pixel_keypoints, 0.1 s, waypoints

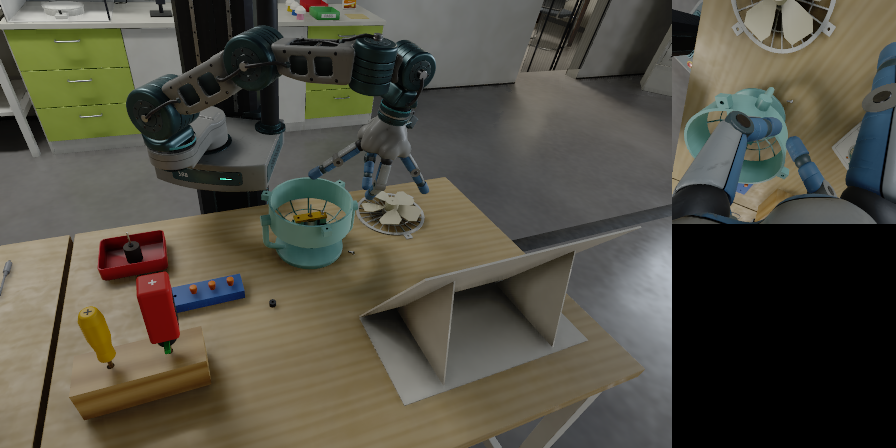R 71 -78 871, -23 77 60, 12 63 -77, 14, tips 0 -17 158, 124 0 138, 0 17 158, -124 0 138. Base. Camera 654, 8 -78 -62

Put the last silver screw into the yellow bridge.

R564372494549442495551452500t500500500i499500501m500499499r501500500 B500500500
